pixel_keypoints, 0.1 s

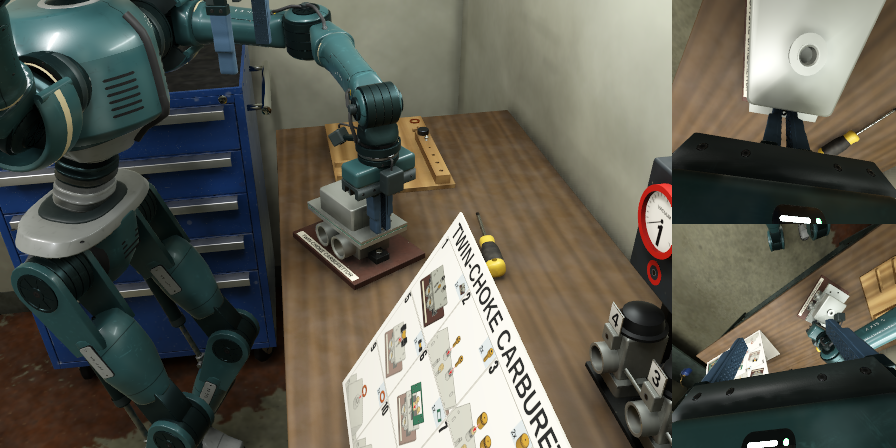R -116 -228 854, 5 84 54, 26 -53 80, 110. L 73 -1 1079, 6 83 55, 84 -34 42, 8. Base. Camera 674, -5 -84 -54

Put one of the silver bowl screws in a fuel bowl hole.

R398115500 L541402500548495499538502502 B500500500
